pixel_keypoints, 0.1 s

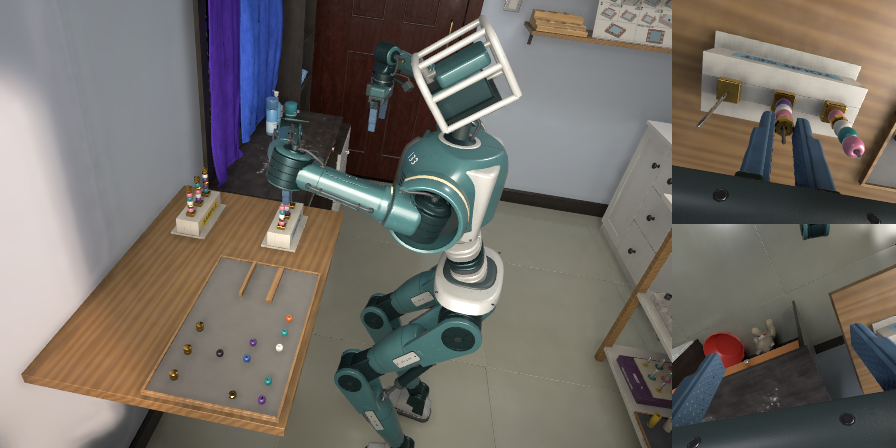R 130 -326 1521, -9 82 56, -34 50 -79, 110. L -145 -77 1423, -9 82 56, -16 54 -82, 17. Base. Camera 883, 10 -82 -57

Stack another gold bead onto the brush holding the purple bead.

L452406500448467496453453504
